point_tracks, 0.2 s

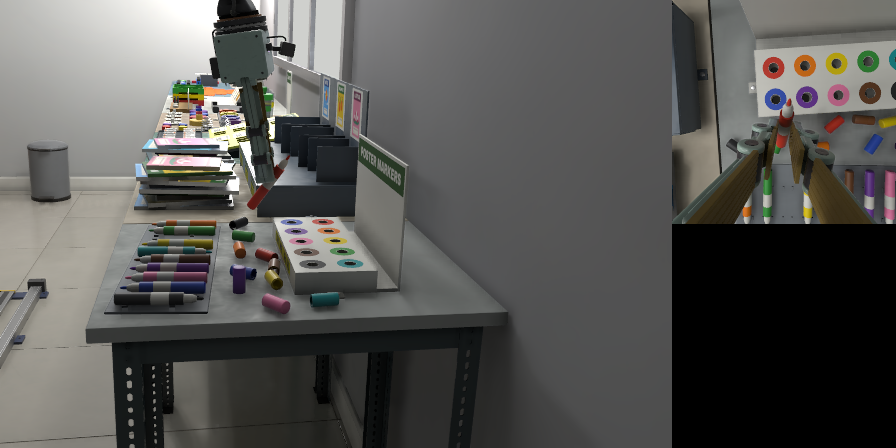R -129 -101 1239, 13 95 30, -1 30 -95, 16. Base. Camera 388, 4 -96 -27
0: (252.4, 101.1, 1.203)
1: (264.5, 165.0, 1.257)
2: (262.4, 169.6, 1.222)
base: (0.000, 0.000, 0.000)

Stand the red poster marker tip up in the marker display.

0: (256.7, 106.3, 1.215)
1: (279.7, 167.8, 1.260)
2: (278.6, 170.4, 1.241)
